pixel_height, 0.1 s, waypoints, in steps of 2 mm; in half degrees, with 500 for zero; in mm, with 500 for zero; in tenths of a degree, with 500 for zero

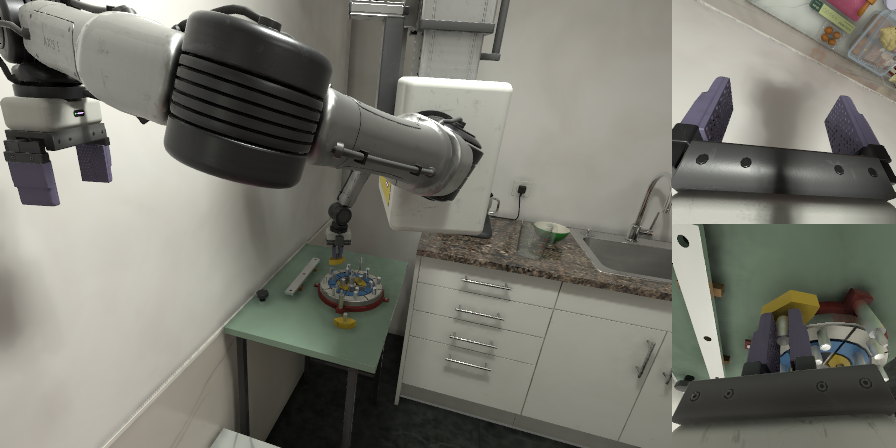R 43 664 1378, 0 100 0, 99 0 11, 13. L -327 145 466, 0 100 0, -3 0 -100, 94. Base. Camera 1572, 2 36 93, 100 -6 0

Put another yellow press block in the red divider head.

R345243494500500500487 L070181714 B500500500
